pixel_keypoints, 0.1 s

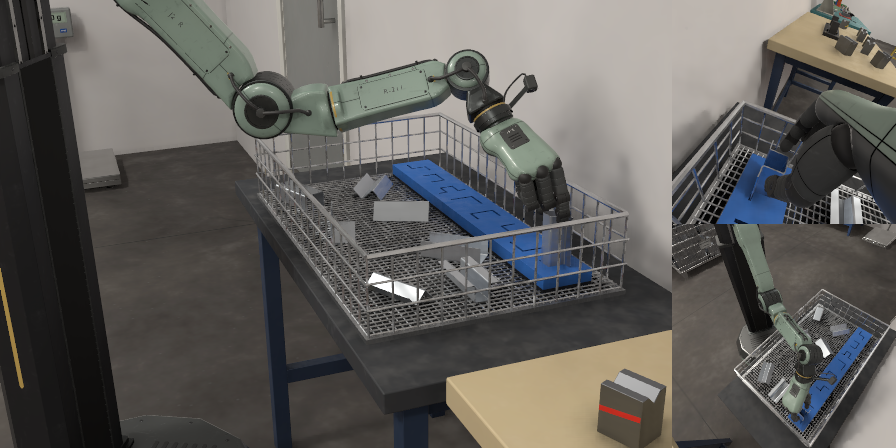R 352 -22 1421, 36 84 41, 28 32 -91, 23, tips 20 27 149, 20 86 150, 8 53 80, -13 50 71. Base. Camera 644, -4 -93 -36

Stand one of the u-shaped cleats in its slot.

R694369497706459498721471495t500497500i500503500m500500507r500499506 B500500500
